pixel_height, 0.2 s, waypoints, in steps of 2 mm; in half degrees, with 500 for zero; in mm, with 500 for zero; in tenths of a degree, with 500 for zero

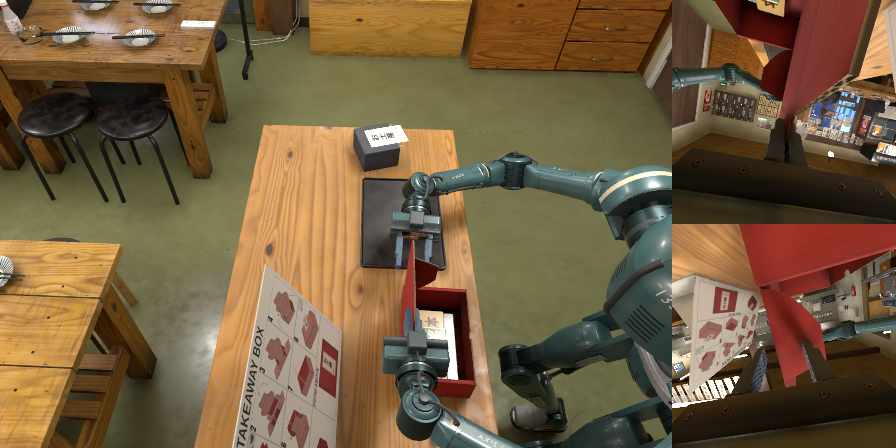R 165 930 661, -14 15 -98, 99 -1 -14, 50. L 140 855 489, 7 24 97, -100 0 7, 2. Base. Camera 1940, 0 77 64, 100 0 0

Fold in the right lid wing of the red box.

R412274505500495500495 L411315542500499500501 B500500500
